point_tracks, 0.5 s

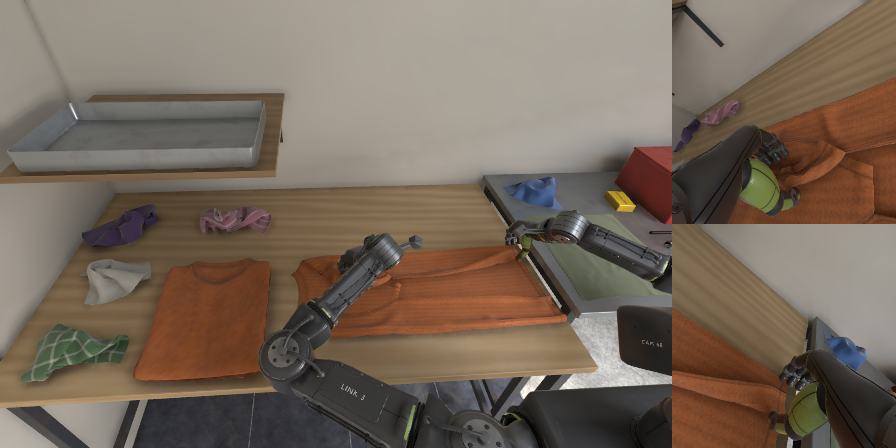R 531 75 1067, -2 71 70, -6 -70 71, 45, tips 15 17 124, 21 76 125, 4 77 125, -13 77 121, -28 79 110. L 69 146 966, -1 77 63, 43 57 -69, 45, tips 15 -17 124, 21 -77 125, 4 -76 126, -12 -77 122, -28 -79 109. Base. Camera 777, 1 -76 -65
0: (529.4, 219.0, 0.983)
1: (518.1, 256.4, 1.044)
2: (509.1, 240.1, 1.090)
3: (0.015, 0.017, 0.124)
4: (0.021, 0.076, 0.125)
5: (0.004, 0.077, 0.125)
6: (-0.013, 0.077, 0.121)
7: (-0.028, 0.079, 0.110)
10: (363.4, 244.3, 0.890)
11: (366.5, 285.4, 0.943)
12: (355.0, 269.2, 0.988)
13: (0.015, -0.017, 0.124)
14: (0.021, -0.077, 0.125)
15: (0.004, -0.076, 0.126)
16: (-0.012, -0.077, 0.122)
17: (-0.028, -0.079, 0.109)
base: (0.000, 0.000, 0.000)

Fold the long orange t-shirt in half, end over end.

0: (522.4, 211.8, 1.013)
1: (518.7, 254.2, 1.038)
2: (507.7, 243.0, 1.096)
5: (0.004, 0.076, 0.125)
7: (-0.027, 0.079, 0.110)
10: (357.5, 240.8, 0.910)
11: (366.9, 285.8, 0.936)
12: (355.4, 274.1, 0.989)
13: (0.015, -0.018, 0.124)
14: (0.021, -0.076, 0.125)
